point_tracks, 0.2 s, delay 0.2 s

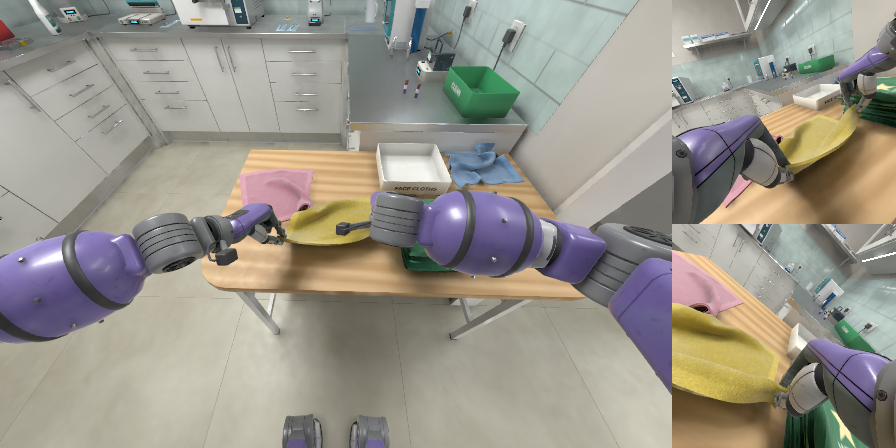R 104 3 545, 11 51 85, 9 -86 51, 0, tips 17 39 123, 18 56 125, 6 45 63, -10 43 56. L -127 30 515, 38 48 79, -26 88 -41, 0, tips 14 -38 125, 17 -53 126, 6 -45 63, -10 -43 56. Base. Head 0 52. Camera 1309, 0 -62 -78
0: (380.5, 193.4, 0.443)
1: (377.6, 227.9, 0.540)
2: (377.5, 220.8, 0.550)
3: (0.017, 0.039, 0.123)
4: (0.018, 0.056, 0.125)
5: (0.006, 0.045, 0.063)
6: (-0.010, 0.043, 0.056)
10: (242.8, 208.2, 0.419)
11: (278.0, 239.8, 0.511)
12: (281.1, 232.0, 0.519)
13: (0.014, -0.038, 0.125)
14: (0.017, -0.053, 0.126)
15: (0.006, -0.045, 0.063)
16: (-0.010, -0.043, 0.056)
base: (0.000, 0.000, 0.000)
head: (-0.002, 0.902)

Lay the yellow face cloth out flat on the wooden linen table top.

0: (379.0, 213.2, 0.447)
1: (377.3, 244.5, 0.543)
2: (377.4, 237.2, 0.553)
3: (0.017, 0.056, 0.116)
4: (0.019, 0.040, 0.118)
10: (241.5, 232.6, 0.426)
11: (278.3, 259.0, 0.516)
12: (281.5, 250.7, 0.524)
13: (0.017, -0.063, 0.115)
14: (0.020, -0.030, 0.116)
